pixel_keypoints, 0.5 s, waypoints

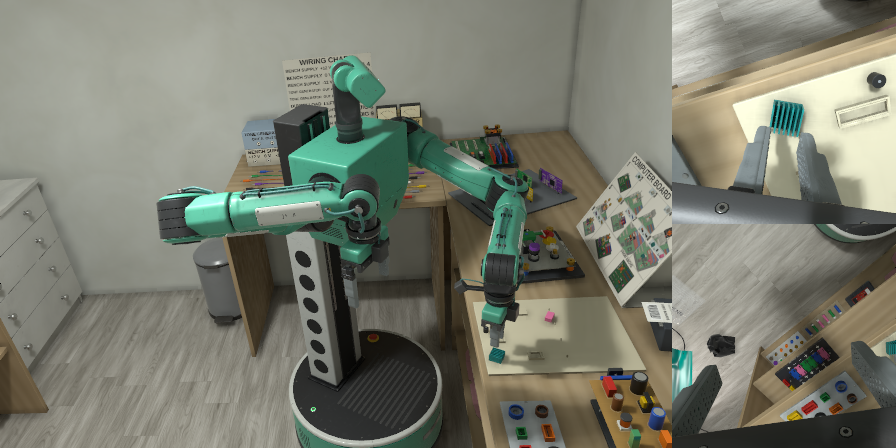R 69 127 1196, 11 85 51, 56 -48 68, 110. L 397 280 1416, 11 85 52, 52 -49 70, 24. Base. Camera 1085, -11 -85 -51

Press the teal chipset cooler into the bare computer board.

R527517500 L661616503663665503657681503 B500500500
